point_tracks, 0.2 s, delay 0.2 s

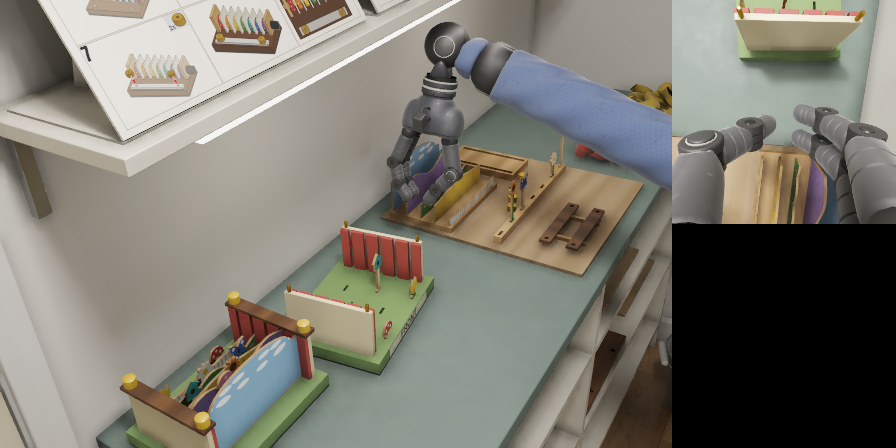R 154 -60 1313, -13 93 35, -85 -29 44, 17, tips 0 -20 177, 15 19 178, -15 19 178. Base. Camera 1595, -7 -85 -52
0: (431.2, 126.4, 1.271)
1: (428.5, 193.0, 1.305)
2: (410.5, 187.7, 1.321)
3: (0.000, -0.020, 0.177)
4: (0.015, 0.019, 0.178)
5: (-0.015, 0.019, 0.178)
base: (0.000, 0.000, 0.000)

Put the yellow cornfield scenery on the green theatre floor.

0: (459.1, 104.2, 1.369)
1: (454.3, 167.6, 1.391)
2: (437.5, 163.1, 1.409)
